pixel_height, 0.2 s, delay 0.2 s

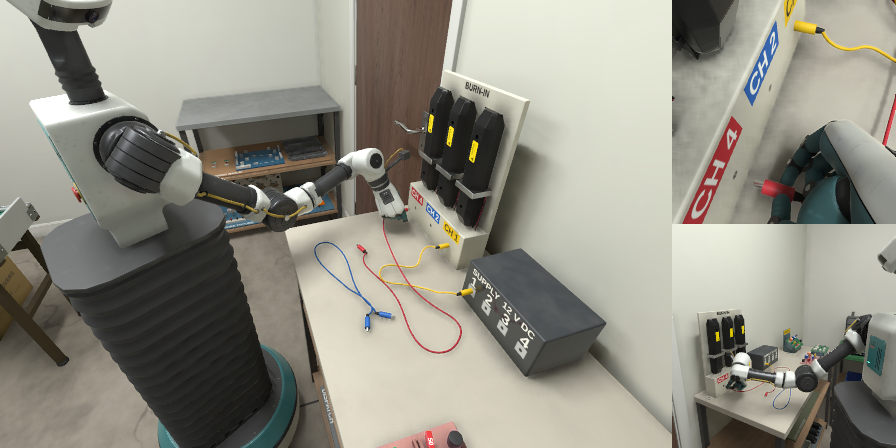R 195 618 894, 38 78 50, 26 43 -86, 2, tips 18 34 107, 18 56 108, 6 45 63, -10 43 56, -22 41 51. Base. Camera 660, -2 59 81, 100 3 0

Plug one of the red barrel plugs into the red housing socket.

R401212040500501500498t500508496i502492495m500500500r500500500l500500500 B500500500
